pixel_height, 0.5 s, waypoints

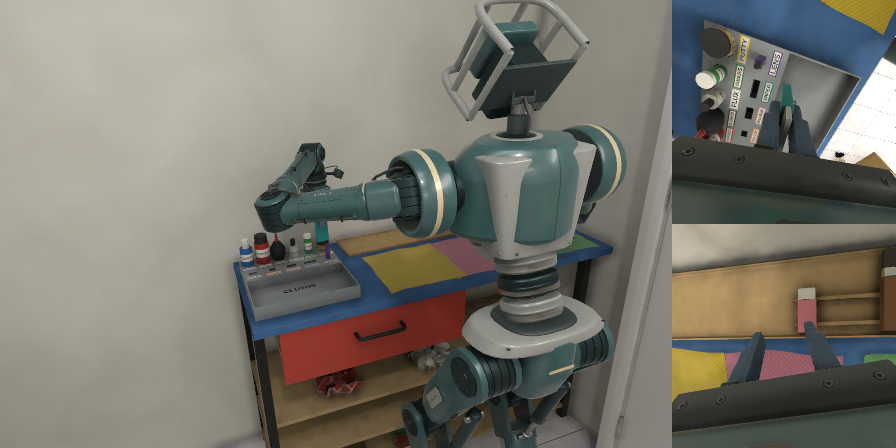R 395 593 1528, -28 88 38, 88 7 48, 47. L -77 503 1263, 5 100 -3, 40 -5 -91, 11. Base. Camera 685, -2 37 93, 100 6 0

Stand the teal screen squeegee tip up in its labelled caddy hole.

R459219044490520486500 L307236125503511505497 B500500500
